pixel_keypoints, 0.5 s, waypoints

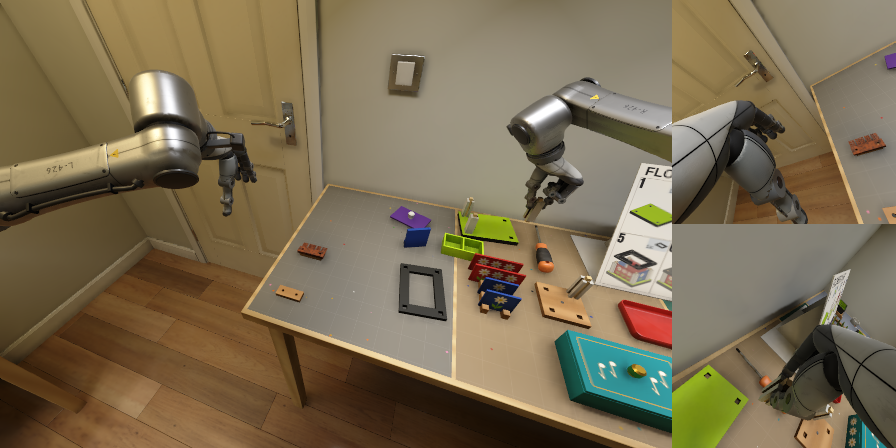R 512 -52 684, -1 76 65, 100 6 -5, 7, tips 16 33 134, 17 64 136, 7 48 68, -11 46 60. L -203 -68 576, 0 75 66, -7 66 -75, 104, tips 9 10 133, 25 -112 135, 7 -113 135, -11 -113 131. Camera 566, 0 -75 -66

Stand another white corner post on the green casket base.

R708428586682484579689485576t500509498i502491497m500500500r500499501 L389370501394478500413429500
